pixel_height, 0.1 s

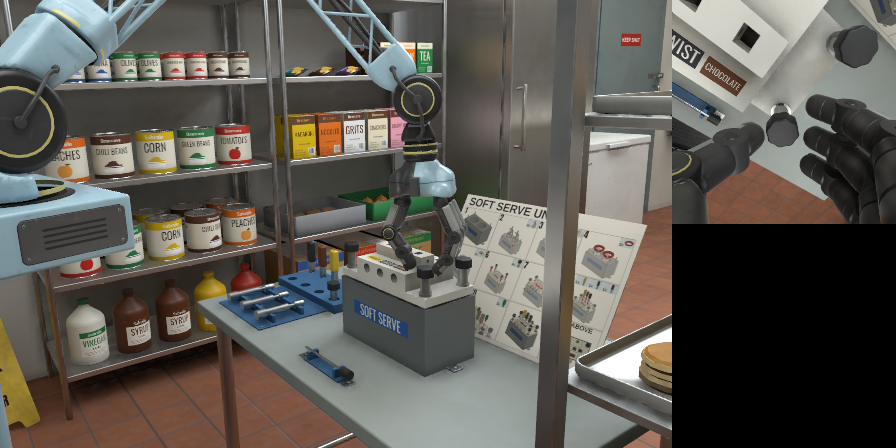R 150 311 1010, 4 100 -5, 94 -6 -34, 34, tips 0 -30 176, 30 27 178, 0 28 178, -30 27 178. Base. Camera 527, -1 23 97, 100 3 0

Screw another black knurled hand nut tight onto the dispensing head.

R425257216500449500501t500500500i500500500m500500500r500500500 B500500500
